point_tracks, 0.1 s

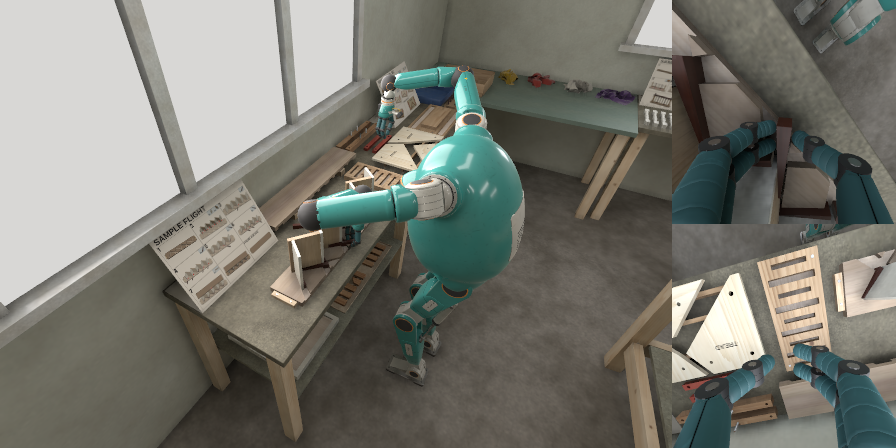R 231 -424 1752, 1 76 65, -67 49 -56, 20, tips 0 -19 145, 12 18 147, -12 18 146. L 65 67 1504, -14 73 67, 28 67 -68, 17, tips 0 18 145, 12 -16 145, -12 -16 147. Base. Camera 1064, -1 -76 -65
0: (386.3, 108.1, 1.674)
1: (386.7, 131.1, 1.763)
2: (381.7, 134.1, 1.741)
3: (0.000, -0.019, 0.145)
4: (0.012, 0.018, 0.147)
5: (-0.012, 0.018, 0.146)
10: (356.2, 217.4, 1.424)
11: (352.5, 242.8, 1.492)
12: (349.6, 236.4, 1.517)
13: (0.000, 0.018, 0.145)
14: (0.012, -0.016, 0.145)
15: (-0.012, -0.016, 0.147)
base: (0.000, 0.000, 0.000)

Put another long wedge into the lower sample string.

0: (386.2, 108.2, 1.674)
1: (386.6, 131.2, 1.764)
2: (381.6, 134.2, 1.741)
10: (357.5, 215.7, 1.423)
11: (353.9, 241.5, 1.489)
12: (350.7, 234.5, 1.516)
13: (0.000, 0.017, 0.145)
14: (0.012, -0.023, 0.148)
15: (-0.012, -0.017, 0.147)
